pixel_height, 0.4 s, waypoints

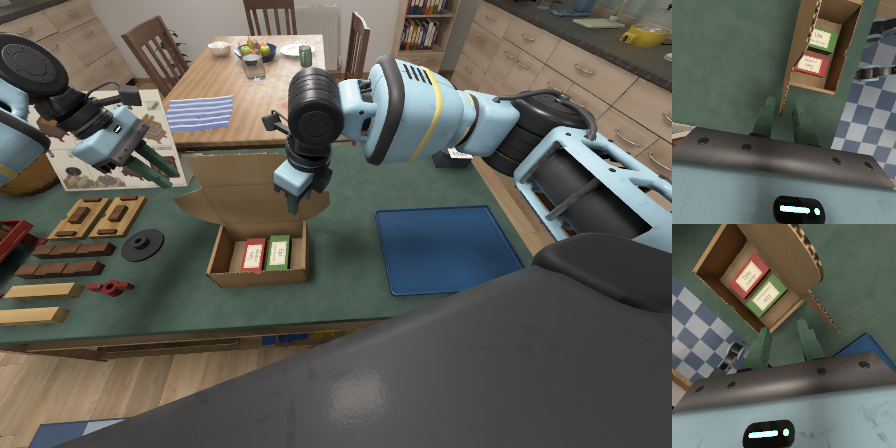R -76 347 312, -24 97 11, 47 2 88, 38. L -351 318 353, 35 94 5, 7 3 -100, 25. Base. Head -19 54. Camera 576, 0 81 59, 100 0 0

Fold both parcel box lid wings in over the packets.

R311180247503458506492 L166176258500500500500 B500500500 E501500
